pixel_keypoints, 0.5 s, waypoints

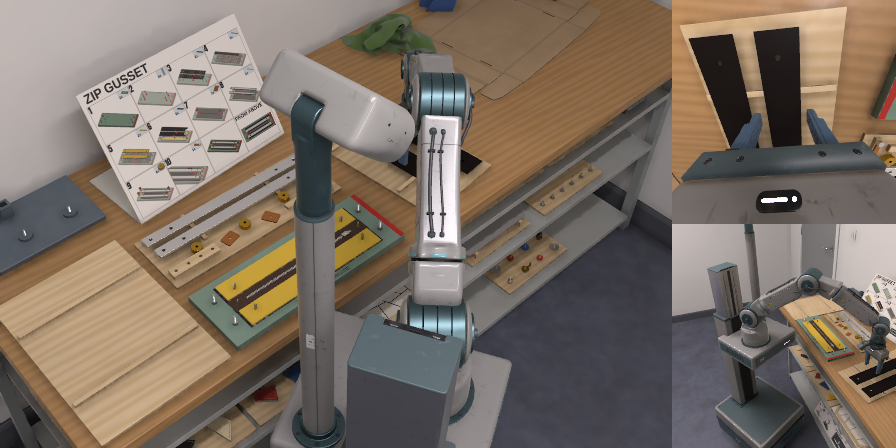R 173 -164 1991, 0 69 73, -67 54 -51, 64. Base. Camera 1379, 0 -69 -72

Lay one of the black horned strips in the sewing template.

R579344512 B500500500
